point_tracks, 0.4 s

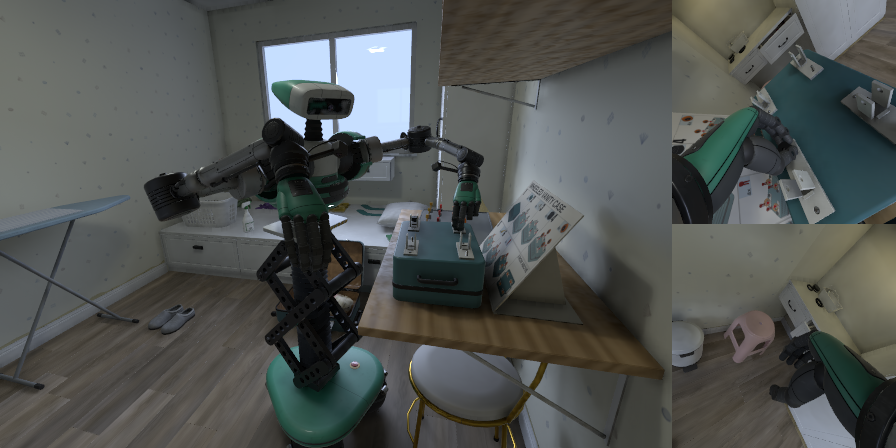R -35 56 553, 5 95 30, 34 27 -90, 42, tips 15 18 125, 21 75 125, 4 76 125, -12 76 122, -28 78 109. L 380 5 1001, 3 95 30, 38 -29 88, 8, tips 24 -38 122, 23 -58 124, 6 -63 124, -9 -41 58, -21 -40 53. Base. Camera 1336, -4 -95 -30
0: (309.3, 186.5, 0.517)
1: (309.9, 249.2, 0.581)
2: (320.1, 262.2, 0.525)
3: (0.015, 0.018, 0.125)
4: (0.021, 0.075, 0.125)
5: (0.004, 0.076, 0.125)
6: (-0.012, 0.076, 0.122)
7: (-0.028, 0.078, 0.109)
10: (461.0, 186.4, 0.965)
11: (457.7, 223.3, 1.013)
12: (457.2, 225.9, 0.988)
13: (0.024, -0.038, 0.122)
14: (0.023, -0.058, 0.124)
15: (0.006, -0.063, 0.124)
16: (-0.009, -0.041, 0.058)
17: (-0.021, -0.040, 0.053)
base: (0.000, 0.000, 0.000)

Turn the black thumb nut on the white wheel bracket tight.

0: (310.2, 186.8, 0.516)
1: (310.6, 249.5, 0.581)
2: (320.9, 262.6, 0.525)
3: (0.015, 0.019, 0.124)
10: (462.7, 185.9, 0.962)
11: (459.8, 223.3, 1.006)
12: (458.7, 225.1, 0.990)
13: (0.018, -0.061, 0.112)
14: (0.022, -0.049, 0.120)
15: (0.005, -0.050, 0.118)
16: (-0.010, -0.042, 0.056)
17: (-0.021, -0.041, 0.051)
